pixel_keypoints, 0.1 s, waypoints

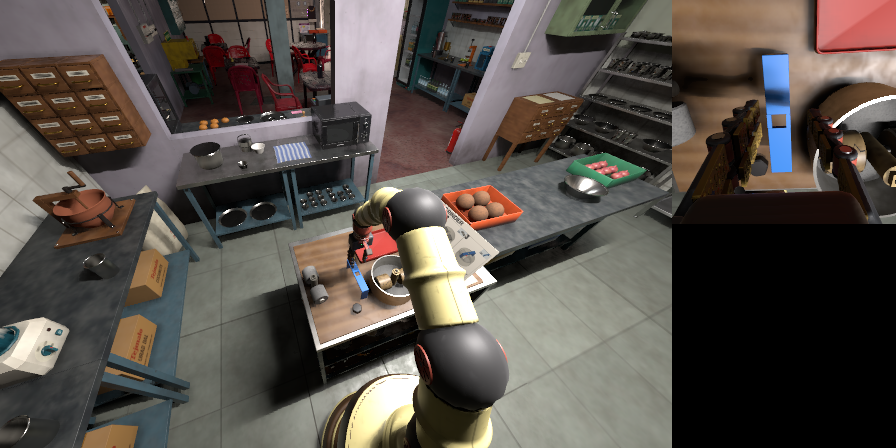R 101 167 1030, 0 69 73, 94 -24 24, 52. Base. Camera 1026, 0 -69 -72

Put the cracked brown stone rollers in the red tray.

R556528451542559453559550456 B501499500
